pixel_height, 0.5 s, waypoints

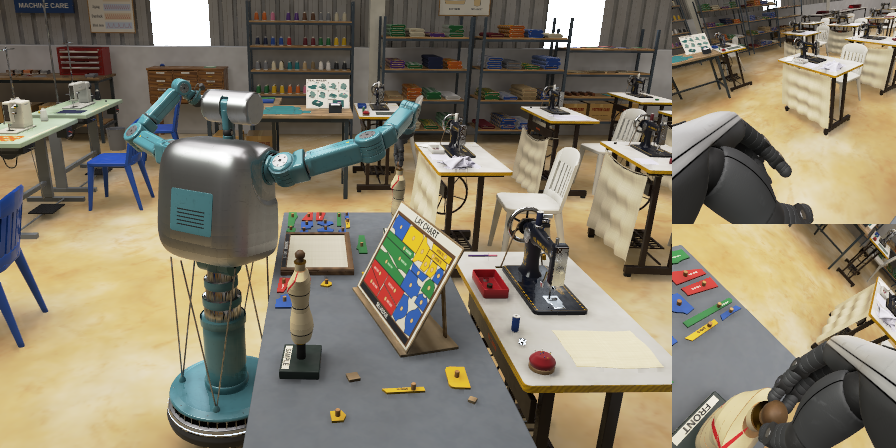R 253 539 2266, 1 98 -20, -6 20 98, 18, tips 14 28 124, 23 61 125, 7 61 124. L -504 444 2632, 55 82 -16, -27 0 -96, 19, tips 15 -23 124, 16 -71 125, 7 -43 74. Base. Camera 854, 0 33 94, 100 -1 0

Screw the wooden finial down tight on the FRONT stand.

R400162315500624500485t503511497i499497499m500498499 L220120410500500500501t500500500i500501500m500500500 B500500500
